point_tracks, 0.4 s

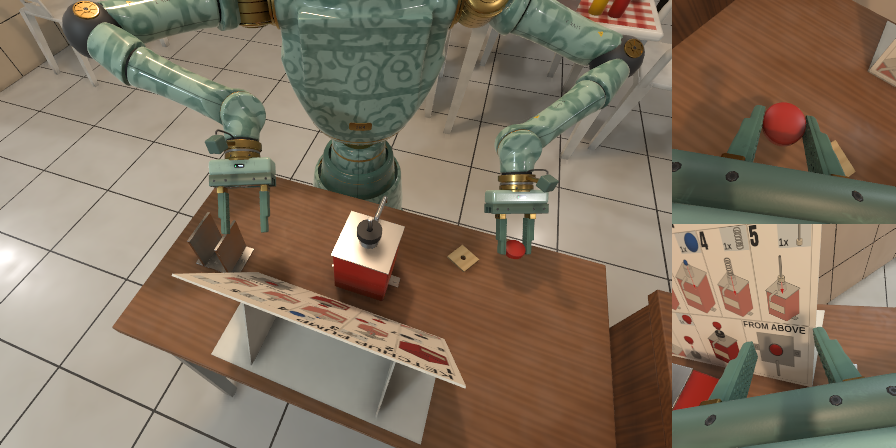R -165 5 663, 4 100 -2, -100 4 3, 60. L 371 51 760, 1 100 8, -100 1 3, 40. Camera 732, -2 -58 -81
0: (241.9, 160.0, 0.666)
1: (266.0, 224.8, 0.662)
2: (222.3, 226.6, 0.664)
10: (515.0, 189.4, 0.750)
11: (498.6, 247.3, 0.761)
12: (527.8, 247.2, 0.759)

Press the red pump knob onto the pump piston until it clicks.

0: (241.8, 160.1, 0.666)
1: (265.9, 225.0, 0.662)
2: (222.3, 226.7, 0.665)
10: (486.6, 169.9, 0.713)
11: (464.8, 229.1, 0.727)
12: (490.9, 232.1, 0.721)
